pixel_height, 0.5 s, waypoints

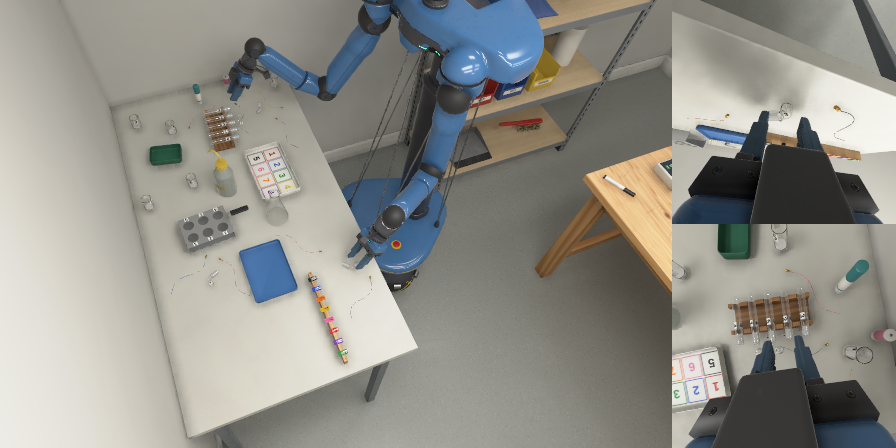R -354 1459 1494, -46 88 -15, -36 -3 93, 30. L 123 1580 835, -50 82 -29, 52 1 -85, 42. Base. Camera 1616, 3 85 53, 100 -3 0

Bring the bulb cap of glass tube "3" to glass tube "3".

R232093156 L354262020500500500500 B500500500
